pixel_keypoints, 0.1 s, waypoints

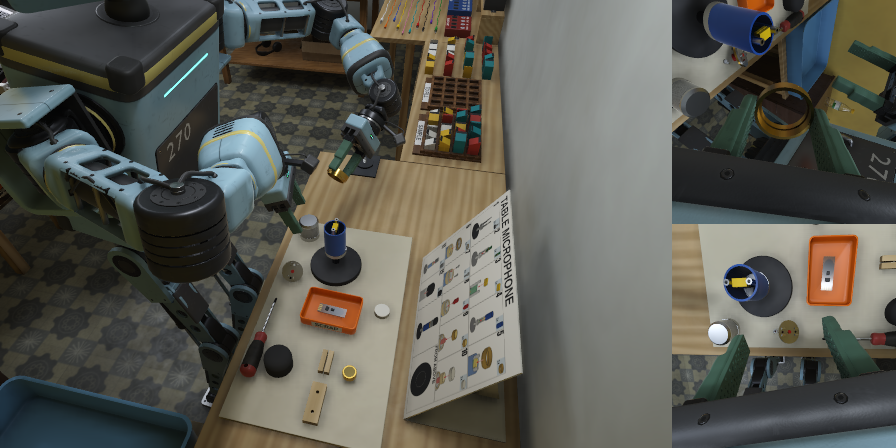R -80 -22 920, 32 63 71, -3 75 -66, 70. L 8 -124 1038, -53 84 -11, -36 -34 -87, 50. Base. Camera 889, -2 -70 -71

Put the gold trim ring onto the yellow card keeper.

R439452483461495483438540490 L516356462496430496509433488 B500500500
